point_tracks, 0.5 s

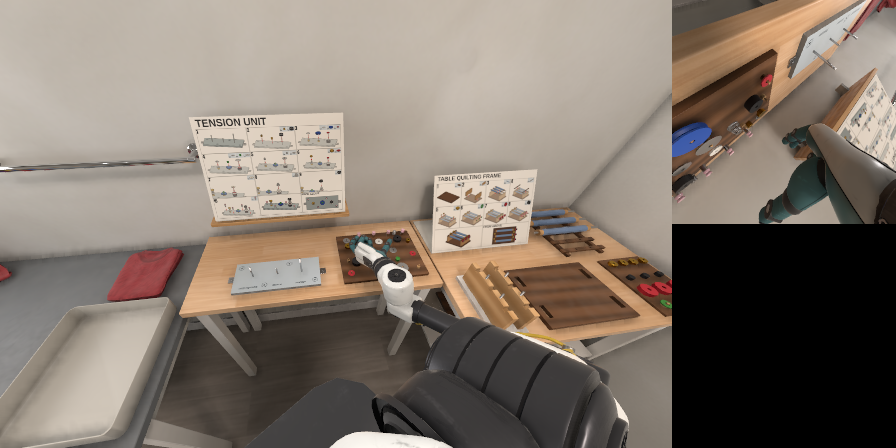R 124 58 754, 33 -55 77, -92 0 39, 94, tips 15 -8 124, 23 100 126, 6 102 125, -10 40 66, -21 39 60. Base. Head -37 41. Camera 1483, 1 -74 -67
0: (363.6, 264.9, 0.662)
1: (389.1, 240.9, 0.732)
2: (355.6, 239.8, 0.777)
3: (0.015, -0.008, 0.124)
4: (0.023, 0.100, 0.126)
5: (0.006, 0.102, 0.125)
6: (-0.010, 0.040, 0.066)
7: (-0.021, 0.039, 0.060)
base: (0.000, 0.000, 0.000)
head: (-0.642, 0.719)

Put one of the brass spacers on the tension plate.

0: (368.6, 236.9, 0.697)
1: (387.6, 228.0, 0.789)
2: (368.3, 226.6, 0.817)
3: (0.015, 0.015, 0.125)
4: (0.024, 0.077, 0.126)
5: (0.006, 0.078, 0.125)
